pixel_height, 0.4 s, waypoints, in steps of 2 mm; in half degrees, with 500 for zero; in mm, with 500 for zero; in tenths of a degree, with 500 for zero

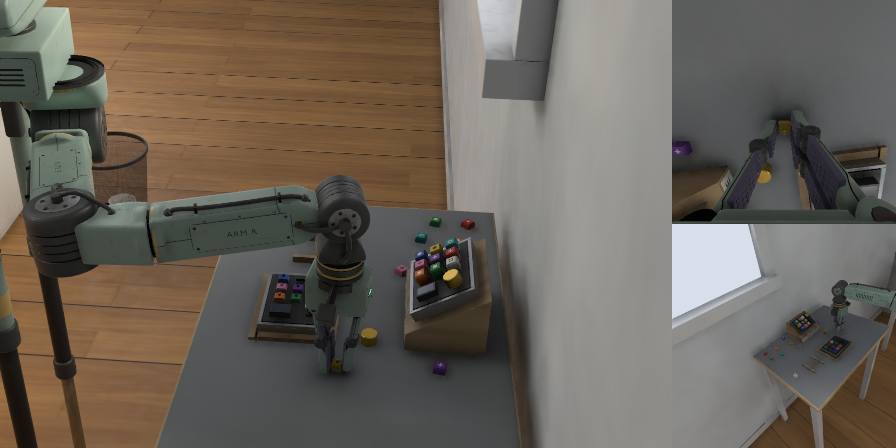R 19 867 1060, 0 100 1, -97 0 24, 17. Base. Camera 1694, 1 52 85, 100 -2 0

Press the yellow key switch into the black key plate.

R337355414500500500492 B499500500
